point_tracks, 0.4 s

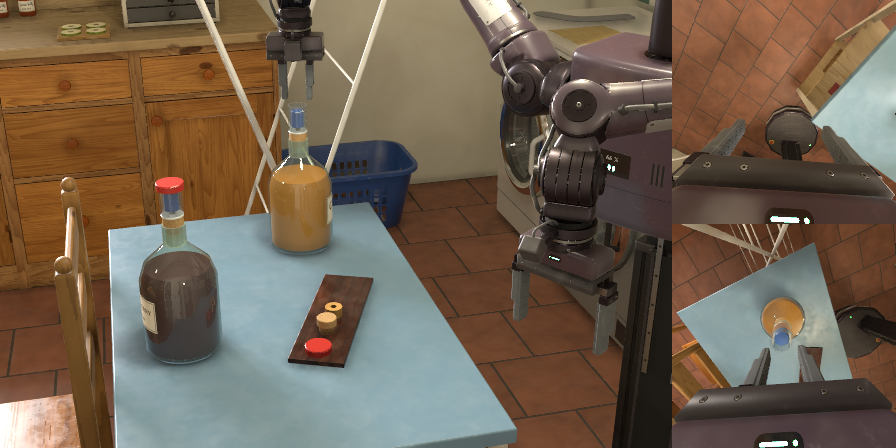R -79 -266 1972, 2 91 42, 99 3 -10, 39. L 287 131 1249, 2 91 42, -70 -28 66, 110. Base. Camera 919, -2 -91 -42
0: (294.0, 33.2, 1.922)
1: (281.8, 91.6, 1.975)
2: (310.5, 92.0, 1.969)
10: (565.6, 240.9, 1.199)
11: (516.7, 308.0, 1.291)
12: (603.0, 343.8, 1.206)
base: (0.000, 0.000, 0.000)

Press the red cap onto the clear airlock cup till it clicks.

0: (297.2, 52.2, 1.845)
1: (276.8, 112.3, 1.900)
2: (321.9, 113.0, 1.891)
10: (566.3, 241.3, 1.198)
11: (517.3, 308.3, 1.291)
12: (603.6, 344.2, 1.206)
